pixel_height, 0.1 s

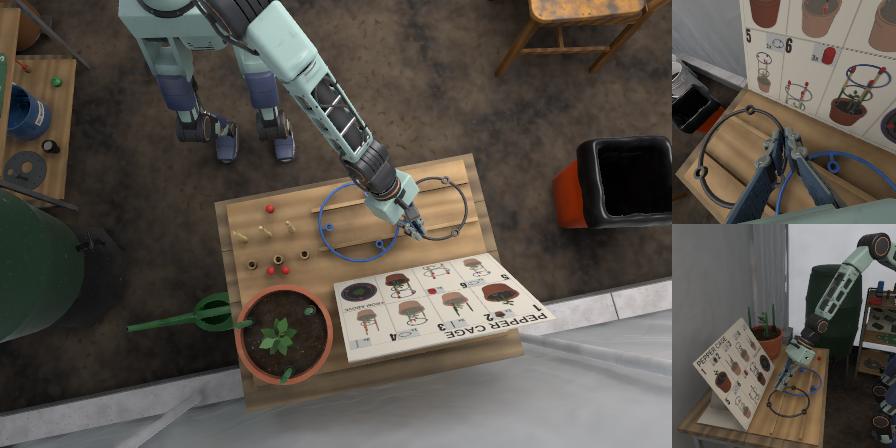R 188 1010 155, 48 80 -36, -59 0 -80, 6. Base. Camera 1097, 0 99 17, 100 0 0

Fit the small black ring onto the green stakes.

R404237120501505500494 B500500500
